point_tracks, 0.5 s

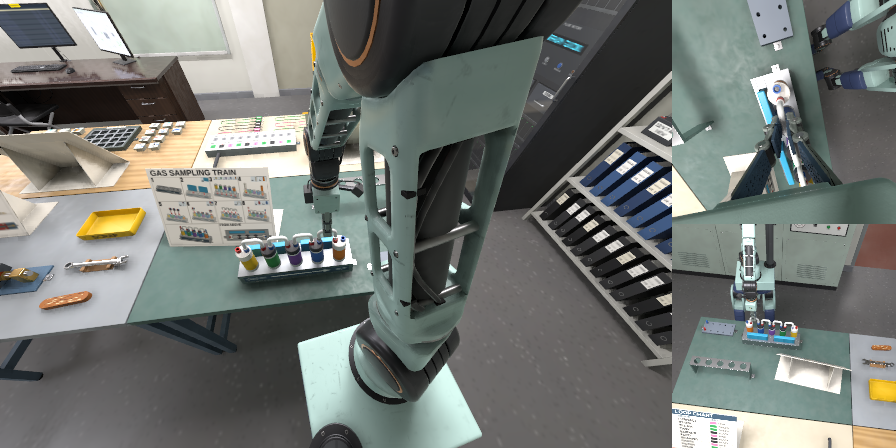R -26 15 659, 0 62 78, 12 78 -62, 9. Base. Head -16 52. Camera 753, 0 -62 -79
0: (324.6, 199.2, 0.565)
1: (325.6, 224.1, 0.668)
2: (326.5, 232.0, 0.650)
base: (0.000, 0.000, 0.000)
head: (-0.280, 0.906)

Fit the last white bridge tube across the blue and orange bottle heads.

0: (325.1, 202.7, 0.575)
1: (326.1, 228.0, 0.675)
2: (326.8, 233.3, 0.663)
head: (-0.280, 0.905)
